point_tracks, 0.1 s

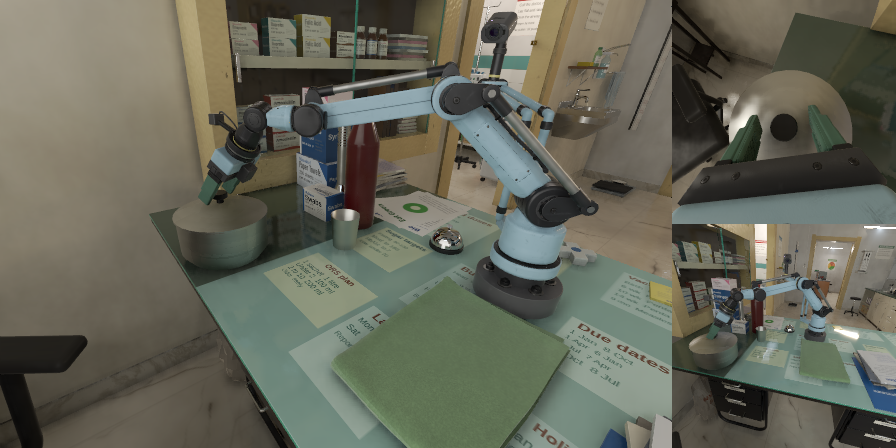R -267 -73 747, -56 61 55, 38 -40 83, 66. Camera 428, 3 -89 -45
0: (238.2, 151.7, 0.681)
1: (203.1, 197.0, 0.712)
2: (229.2, 184.8, 0.783)

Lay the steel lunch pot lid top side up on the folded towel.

0: (237.9, 151.9, 0.680)
1: (209.3, 194.1, 0.728)
2: (223.2, 187.6, 0.766)
